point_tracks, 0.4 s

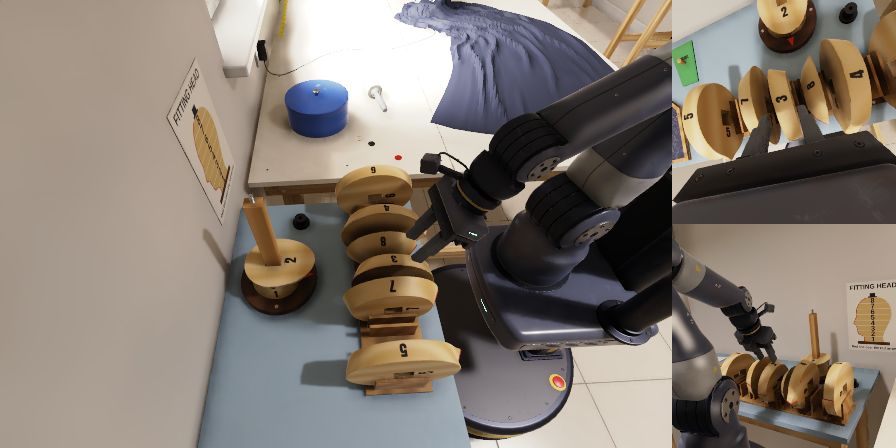R 142 36 564, -47 60 64, -4 -75 67, 40. Base. Camera 627, -3 -61 -79
0: (466.5, 199.1, 0.487)
1: (419.8, 257.5, 0.544)
2: (412.7, 230.5, 0.584)
base: (0.000, 0.000, 0.000)

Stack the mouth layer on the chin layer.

0: (474.3, 207.5, 0.491)
1: (425.9, 262.8, 0.551)
2: (418.9, 234.9, 0.590)
